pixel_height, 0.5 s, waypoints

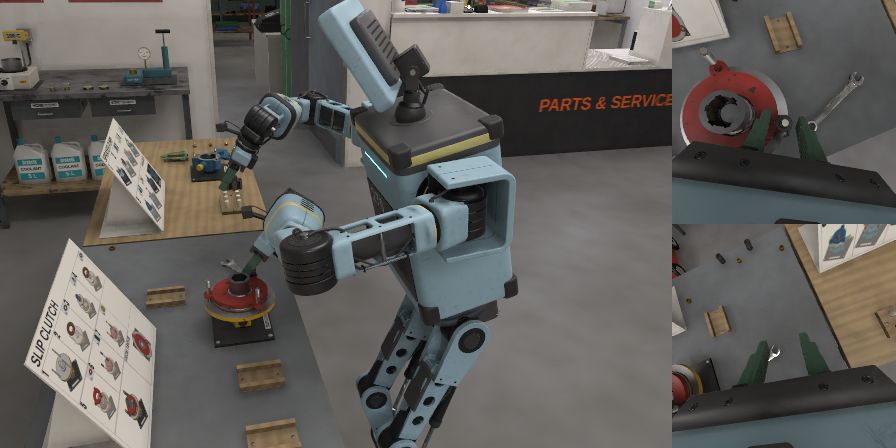R -301 625 1523, -52 85 -3, -6 0 100, 42. L -193 729 1240, -53 84 15, 28 0 96, 36. Base. Camera 855, 1 44 90, 100 -2 0

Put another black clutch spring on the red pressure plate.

R190217160499490507500 L252245213500483497509
